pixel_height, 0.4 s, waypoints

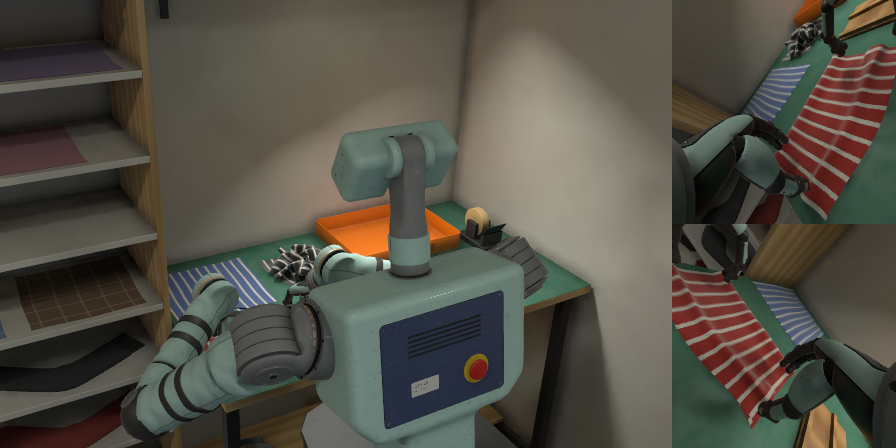R -62 969 1477, -1 100 1, -70 -2 72, 52, tips 13 7 104, 18 72 105, 3 72 105. L -231 971 1386, -1 100 1, 23 1 -97, 51, tips 13 -8 105, 18 -71 105, 4 -71 105. Base. Camera 1013, 1 44 90, 100 -2 0

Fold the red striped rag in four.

R296312068500451501501t500500500i500500500m500500500 L221322068500548499501t500500500i500500500m500500500
